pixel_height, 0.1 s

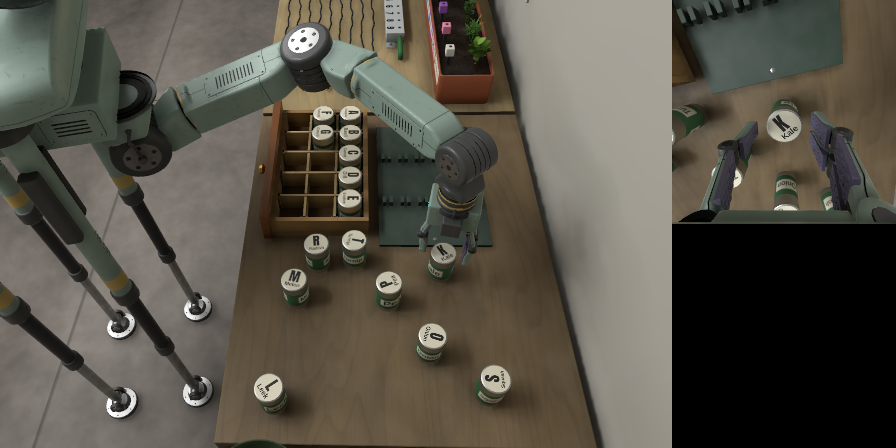R 175 838 536, 1 100 0, 97 -1 -25, 66. Base. Camera 930, -3 82 58, 100 3 0

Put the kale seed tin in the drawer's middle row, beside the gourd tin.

R443250077500500500500 B500500500
